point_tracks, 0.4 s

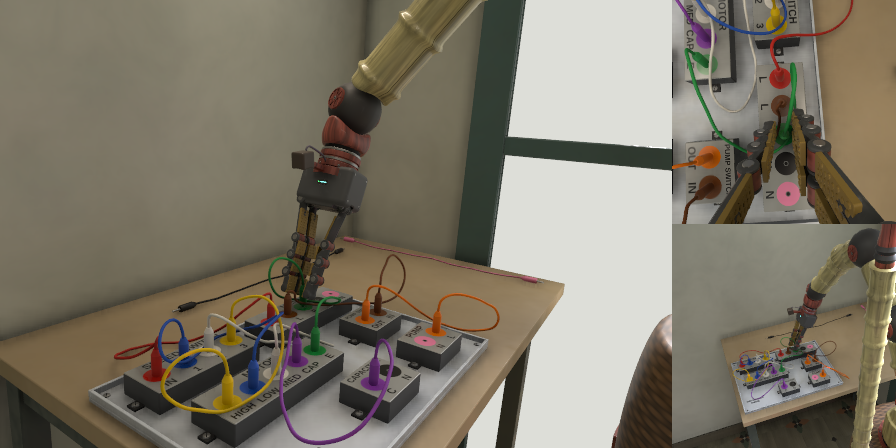R -48 88 722, -28 95 -11, -81 -17 56, 18. Camera 316, 6 -97 -22
0: (325.3, 205.1, 0.735)
1: (312.6, 285.3, 0.712)
2: (292.9, 279.2, 0.733)

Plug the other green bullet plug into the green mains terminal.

0: (324.6, 196.7, 0.727)
1: (315.8, 278.2, 0.712)
2: (296.0, 272.3, 0.734)
